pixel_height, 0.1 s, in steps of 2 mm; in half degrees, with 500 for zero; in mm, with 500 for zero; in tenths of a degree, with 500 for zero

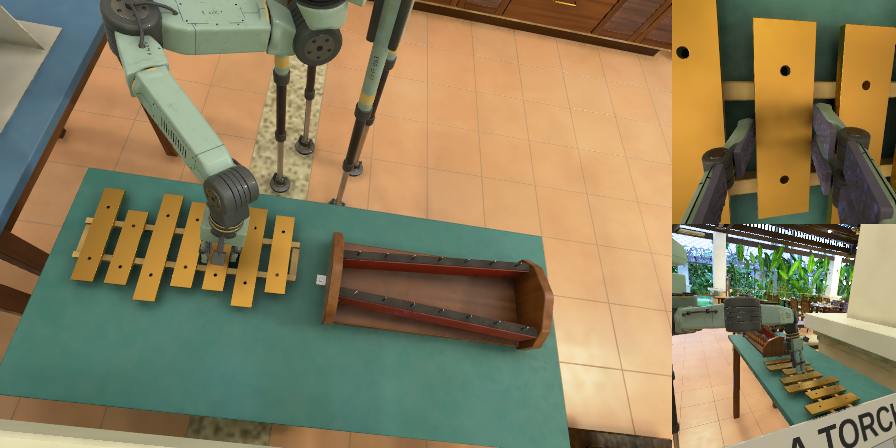R -154 801 269, -21 97 -12, -98 -20 7, 44. Base. Camera 1592, 12 91 40, 99 -13 0

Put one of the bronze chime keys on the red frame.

R219251399500500500491 B500500500
